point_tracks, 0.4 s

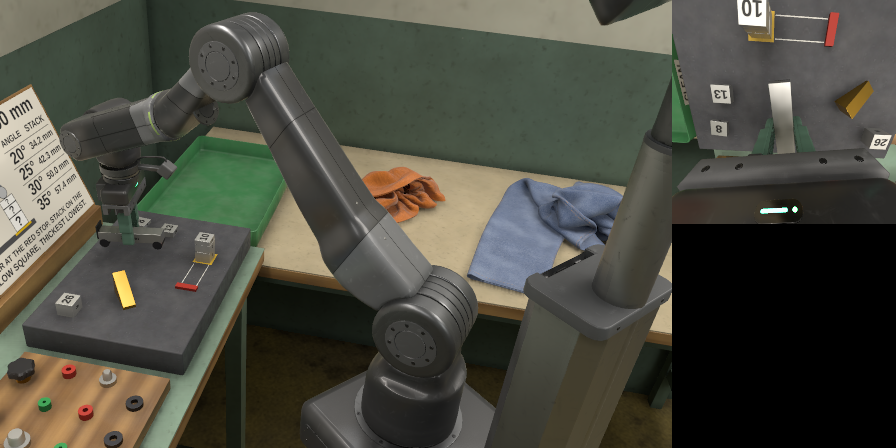R -389 18 1221, -4 85 53, -2 53 -85, 25. Base. Camera 745, 8 -85 -52
0: (121.2, 176.4, 1.158)
1: (133.3, 226.3, 1.240)
2: (126.4, 239.0, 1.202)
base: (0.000, 0.000, 0.000)

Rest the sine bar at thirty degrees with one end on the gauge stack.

0: (131.2, 176.3, 1.133)
1: (148.6, 227.6, 1.211)
2: (150.9, 233.1, 1.196)
